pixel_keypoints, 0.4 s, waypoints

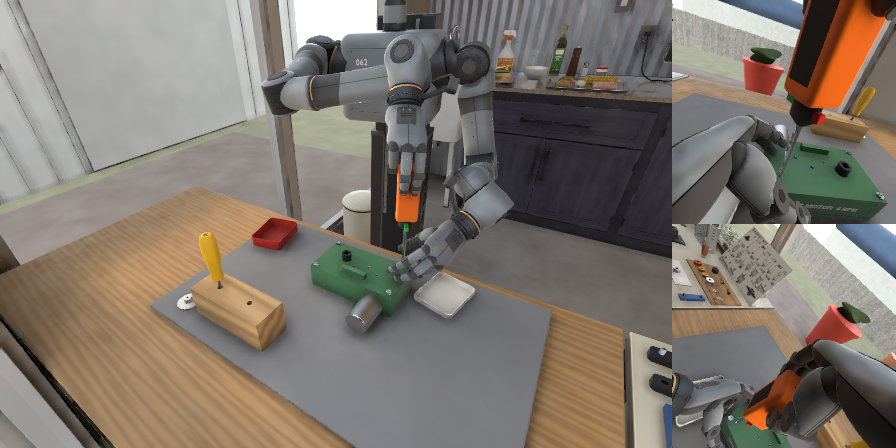R 138 -79 649, 2 85 53, -14 52 -84, 36, tips 17 20 124, 26 72 124, 6 72 125, -14 42 57. L 138 76 746, -73 41 55, 33 -48 81, 79, tips 17 1 123, 28 -95 125, 6 -94 125, -13 -41 67. Camera 548, -4 -85 -53

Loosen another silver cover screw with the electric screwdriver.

R524326581523412562524424585t503531491i499485496m500484495r500499500 L612522503567536501558574509t500501500i500500500m500500501r500500500
